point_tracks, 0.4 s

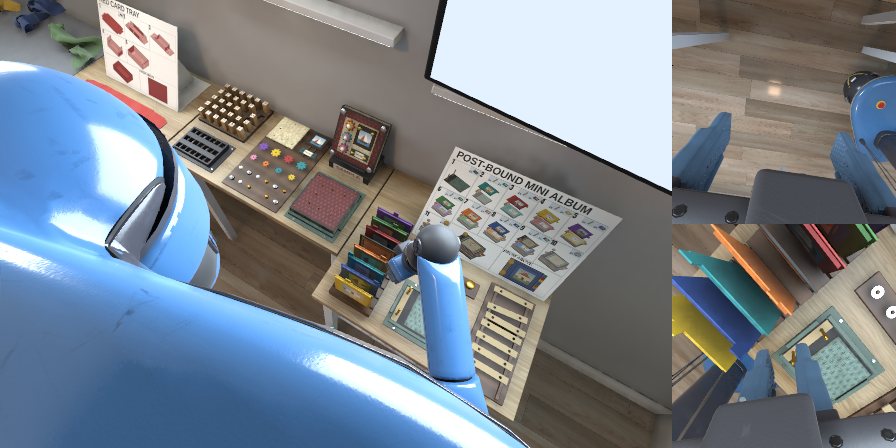R 149 116 779, -12 35 93, 89 -37 26, 23. L -467 -93 887, 0 47 88, 84 47 -25, 94. Base. Camera 938, 0 -47 -88
0: (414.9, 259.2, 0.668)
1: (389.6, 275.4, 0.773)
2: (404.7, 268.0, 0.785)
10: (140.3, 160.3, 0.782)
11: (178.6, 198.2, 0.873)
12: (148.8, 179.5, 0.902)
base: (0.000, 0.000, 0.000)

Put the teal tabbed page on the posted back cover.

0: (412.3, 256.3, 0.668)
1: (386.3, 274.3, 0.771)
2: (398.0, 262.7, 0.787)
